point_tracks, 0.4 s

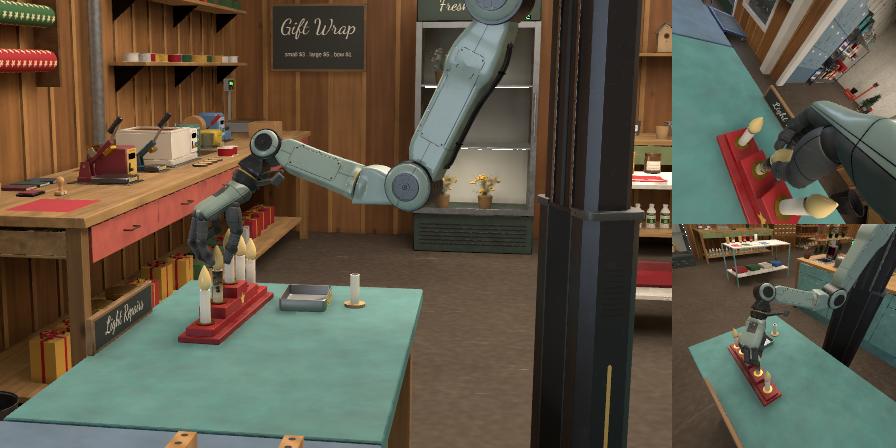R -255 71 2013, -1 99 17, -93 6 -36, 18, tips 20 37 148, 31 74 150, 8 75 150, -14 52 67. Camera 567, 0 -99 -17
0: (215.9, 200.7, 1.992)
1: (225.2, 255.2, 2.019)
2: (208.2, 256.4, 2.006)
3: (0.020, 0.037, 0.148)
4: (0.031, 0.074, 0.150)
5: (0.008, 0.075, 0.150)
6: (-0.014, 0.052, 0.067)

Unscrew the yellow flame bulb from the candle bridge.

0: (215.0, 201.1, 1.993)
1: (219.6, 255.3, 2.022)
2: (212.7, 257.1, 2.003)
3: (0.020, 0.049, 0.145)
4: (0.030, 0.069, 0.148)
5: (0.008, 0.070, 0.148)
